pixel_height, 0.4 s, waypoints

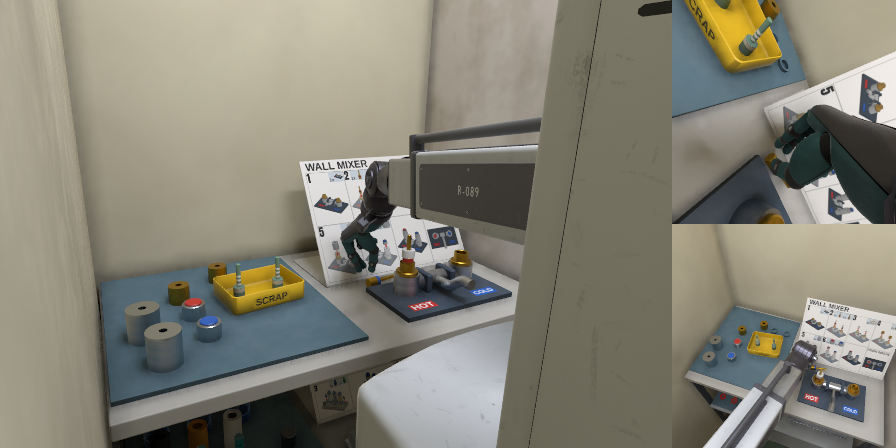R 72 373 957, 30 95 12, -72 14 68, 14, tips 15 33 122, 23 63 123, 7 63 123, -9 32 78, -19 33 70. Base. Camera 433, 1 28 96, 100 -2 0

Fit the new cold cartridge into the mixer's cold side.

R372264053508519511512t500493500i500506500m500506500r500500499l500500501
